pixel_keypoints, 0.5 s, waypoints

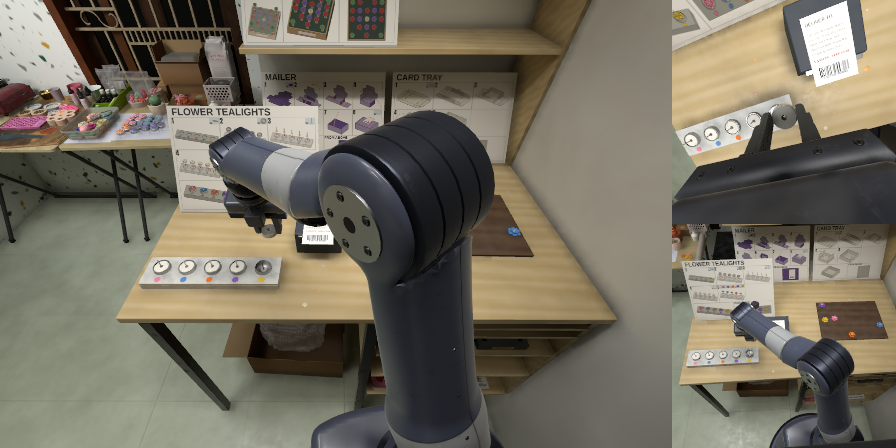R -148 7 668, 2 51 86, 100 2 -3, 35. Base. Head -6 45. Camera 632, 0 -71 -71

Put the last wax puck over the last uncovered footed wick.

R408494556412534546432535549 B500500500 E502500
